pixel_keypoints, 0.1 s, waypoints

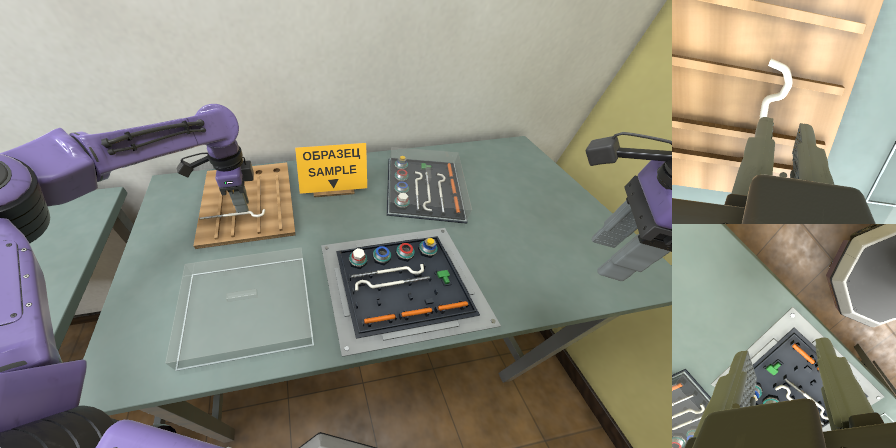R 377 40 399, 0 67 74, -41 68 -61, 50. L -234 -51 726, 1 67 74, 18 73 -66, 19. Base. Camera 1434, 0 -67 -74

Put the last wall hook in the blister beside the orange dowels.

R850442500 L382407518396473516397457516
